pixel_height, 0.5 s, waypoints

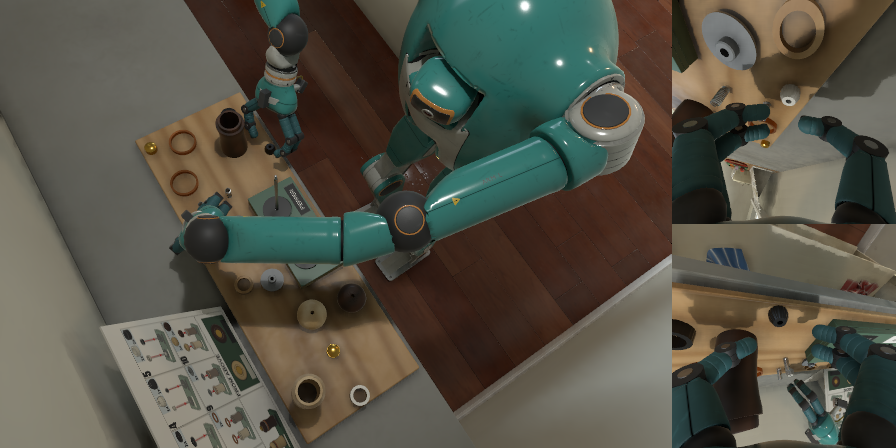R -56 959 522, -16 87 -46, 78 -17 -60, 57, tips 0 -38 136, 12 37 138, -12 37 137. L -182 961 345, -24 87 43, -66 17 -73, 28, tips 0 23 129, 12 -22 131, -12 -22 130. Base. Camera 1010, 8 94 34, 100 -9 0

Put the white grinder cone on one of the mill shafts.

R266143050500500500499t500500500i500500500m500500500 L199226017500500500499t500500500i500500500m500500500
